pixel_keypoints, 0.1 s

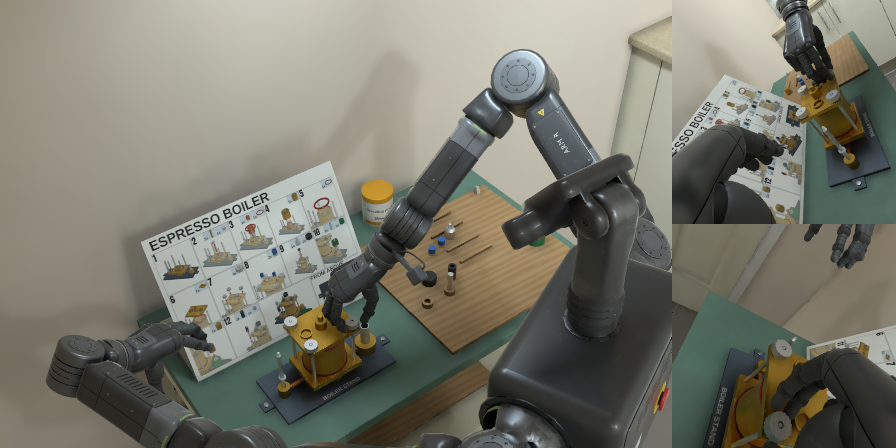R 31 177 1497, 3 76 65, -96 21 -20, 27, tips 15 26 124, 24 68 126, 6 67 125, -10 41 64, -22 40 58. L -257 246 1363, 24 57 79, -60 73 -34, 96, tips 15 12 123, 21 -106 124, 4 -106 125, -13 -107 122, -28 -104 102. Base. Camera 1281, -6 -75 -66

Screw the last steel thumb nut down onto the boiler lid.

R515572500526637501505647500t500500500i500500499m500500499r500500502l501500501 L317669500323759500369678500
